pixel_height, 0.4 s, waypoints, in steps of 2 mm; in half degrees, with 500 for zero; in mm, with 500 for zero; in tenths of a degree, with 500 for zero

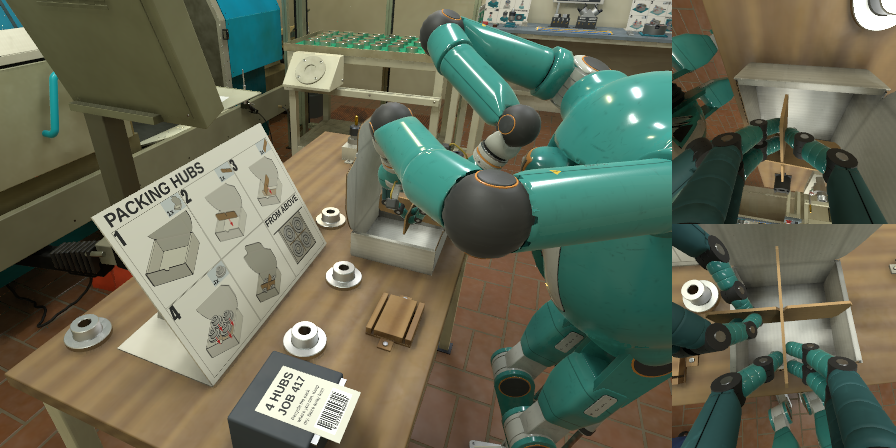R 219 454 793, -42 88 25, 43 -5 90, 1, tips 0 -9 146, 12 9 147, -12 9 147. L 153 448 777, 25 91 34, -90 10 42, 0, tips 0 8 145, 12 -7 146, -12 -8 147. Base. Camera 1422, 0 52 85, 100 -1 0

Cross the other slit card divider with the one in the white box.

R438211484500500500517t500491500i500509500m500507500 L408213487t500487494i500509496m500510496 B500500500
